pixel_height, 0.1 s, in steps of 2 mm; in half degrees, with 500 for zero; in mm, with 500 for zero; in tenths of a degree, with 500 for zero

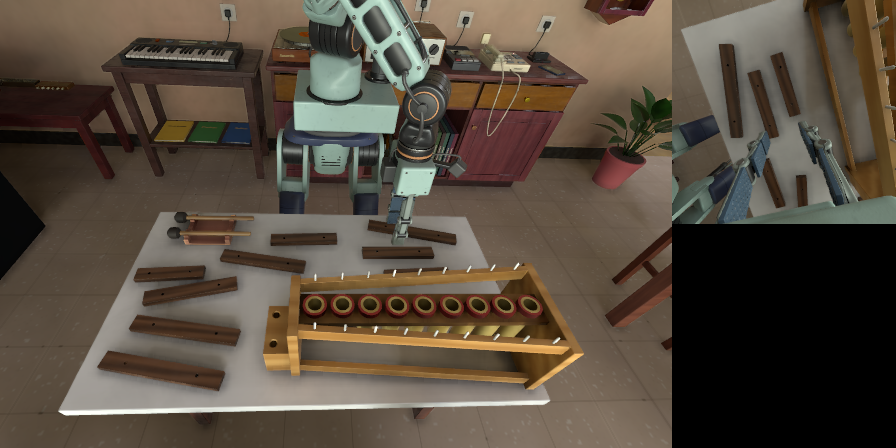R 156 485 487, 2 100 0, 5 0 -100, 52. Base. Camera 1376, 4 71 71, 100 -5 0

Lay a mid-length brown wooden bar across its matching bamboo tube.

R400227428500500501500 B500500500
